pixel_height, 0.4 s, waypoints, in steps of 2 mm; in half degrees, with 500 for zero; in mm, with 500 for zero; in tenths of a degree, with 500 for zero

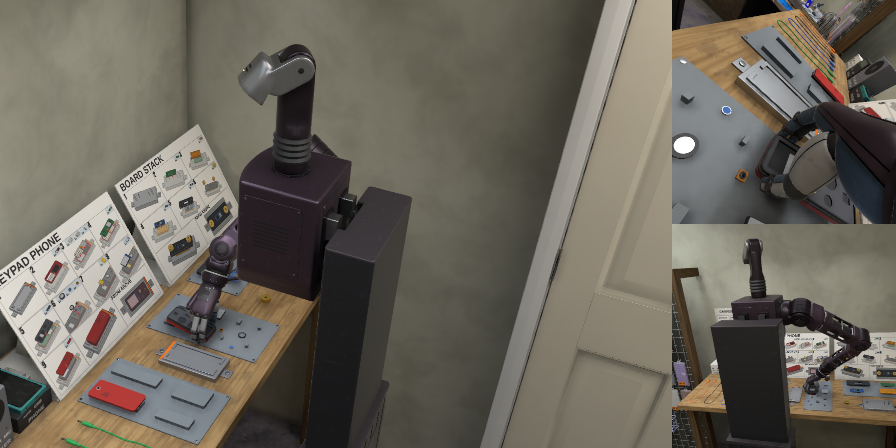R -201 1209 1411, -3 100 -1, -37 -2 -93, 43, tips 13 12 105, 20 68 105, 5 68 105, -8 36 47, -18 35 43. Base. Camera 2077, 5 53 85, 100 -9 0

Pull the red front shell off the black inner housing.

R205329436500500500485t503533490i499482497m500484496r500500500l501499501 B500500500
